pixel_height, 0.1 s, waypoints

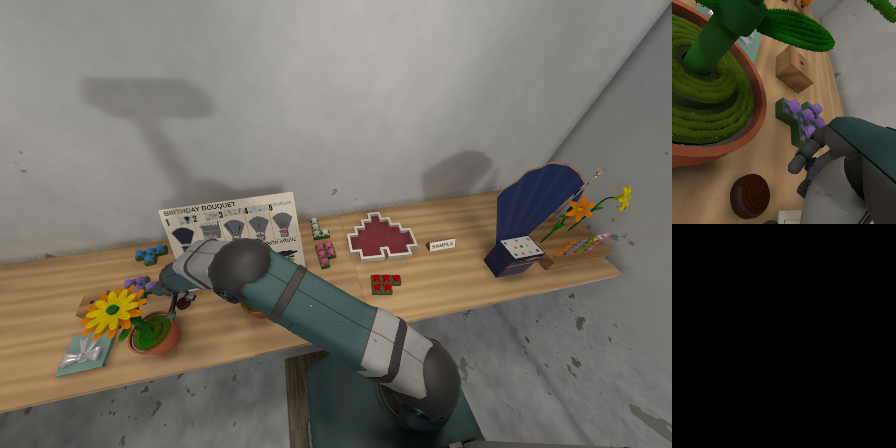R -512 751 339, 3 99 14, -98 0 20, 32, tips 15 14 108, 16 79 109, 7 43 74. Base. Head -12 49. Camera 797, 0 75 66, 100 0 0

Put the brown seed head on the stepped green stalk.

R181299026500500500501t500500500i500500500m500500499 B500500500
